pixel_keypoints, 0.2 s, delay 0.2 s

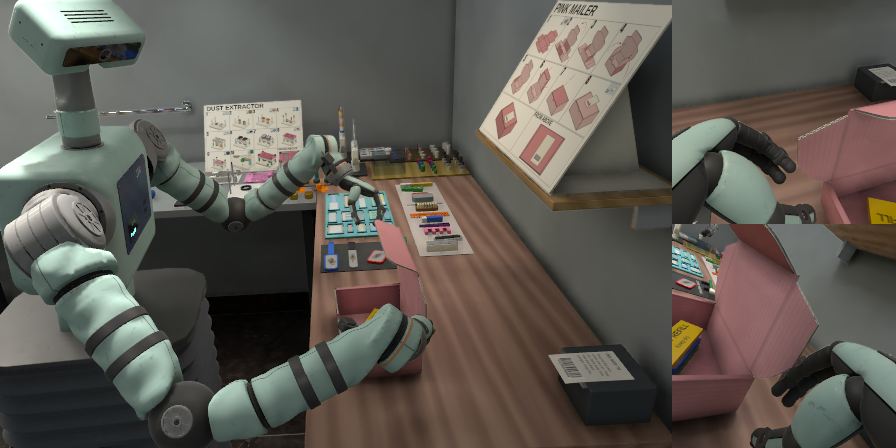R 124 216 921, -3 68 73, 67 -53 51, 31, tips 13 18 104, 18 61 106, 4 61 105. L 71 -9 1249, 5 96 -29, -98 0 -18, 30, tips 12 -18 104, 18 -61 106, 3 -60 105. Base. Camera 688, -6 -92 -40

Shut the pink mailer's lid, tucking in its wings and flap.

R591608460561656489591640475t500500500m500500500 L548423510543492503567489500t500500500i500500500m500500500 B500500500
